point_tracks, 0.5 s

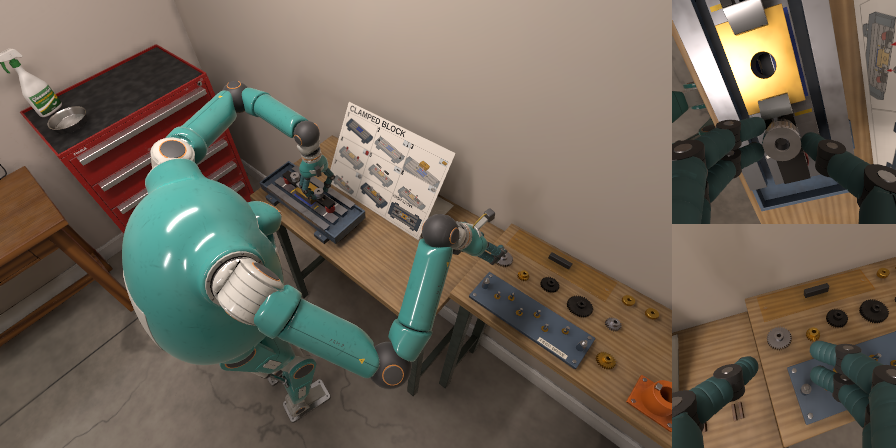R 371 47 986, 68 13 72, 49 65 -58, 41, tips 0 -30 145, 12 29 146, -12 29 147. L -55 -108 1313, 11 62 78, 89 -41 19, 29, tips 0 22 145, 12 -23 147, -12 -24 147. Base. Camera 1066, -11 -62 -78
0: (464.7, 236.8, 0.900)
1: (478.2, 233.8, 1.004)
2: (495.9, 250.9, 0.968)
3: (0.000, -0.030, 0.145)
4: (0.012, 0.029, 0.146)
5: (-0.012, 0.029, 0.147)
10: (312.3, 162.8, 1.220)
11: (324.8, 187.1, 1.318)
12: (311.3, 192.9, 1.309)
13: (0.000, 0.022, 0.145)
14: (0.012, -0.023, 0.147)
15: (-0.012, -0.024, 0.147)
base: (0.000, 0.000, 0.000)

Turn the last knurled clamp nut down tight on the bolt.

0: (464.7, 236.9, 0.900)
1: (478.1, 233.8, 1.004)
2: (496.0, 251.0, 0.968)
3: (0.000, -0.031, 0.145)
10: (312.0, 162.6, 1.221)
11: (318.1, 184.2, 1.330)
12: (317.3, 195.6, 1.298)
13: (0.000, 0.024, 0.145)
14: (0.012, -0.024, 0.147)
15: (-0.012, -0.023, 0.147)
